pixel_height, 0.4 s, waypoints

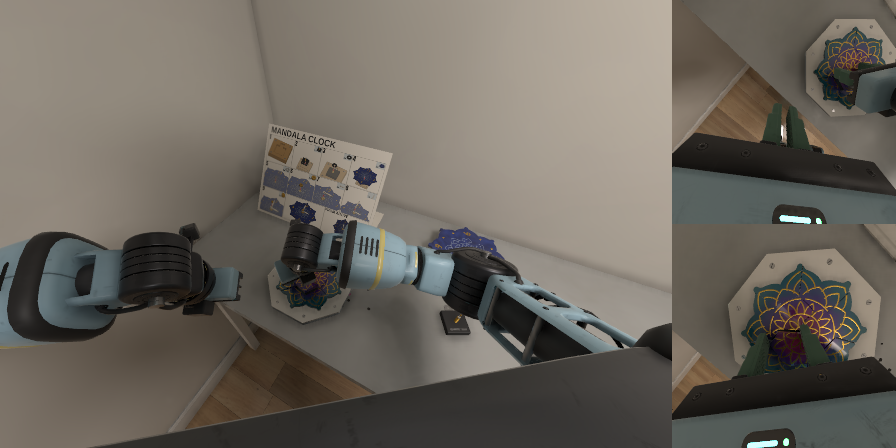R -93 545 342, -15 94 30, 88 -1 47, 44. L -220 443 231, -2 95 32, 100 0 5, 9. Base. Head -9 46. Camera 595, 0 72 70, 100 0 0

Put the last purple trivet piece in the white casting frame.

R300276043500499500492 L225294153500500500501 B500500500 E499500
